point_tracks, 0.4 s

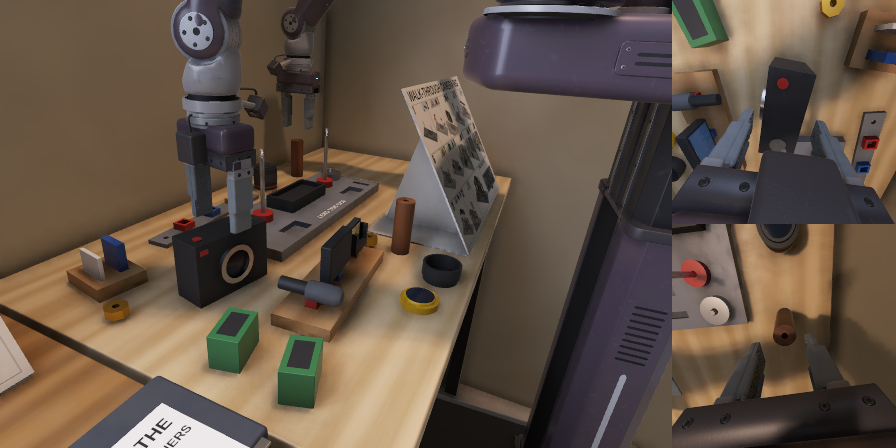R -95 -254 1052, -4 91 41, -93 -19 32, 48. L -155 -14 567, -5 91 40, -79 -28 54, 70. Base. Camera 331, 5 -92 -40
0: (297.3, 70.7, 1.004)
1: (309.3, 123.0, 1.041)
2: (284.9, 120.0, 1.063)
10: (213.5, 122.8, 0.519)
11: (199.2, 204.2, 0.591)
12: (242.1, 221.9, 0.543)
base: (0.000, 0.000, 0.000)

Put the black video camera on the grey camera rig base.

0: (297.4, 70.7, 1.004)
1: (309.4, 123.0, 1.041)
2: (284.9, 120.0, 1.063)
10: (213.8, 141.5, 0.526)
11: (199.6, 219.7, 0.598)
12: (242.0, 238.6, 0.549)
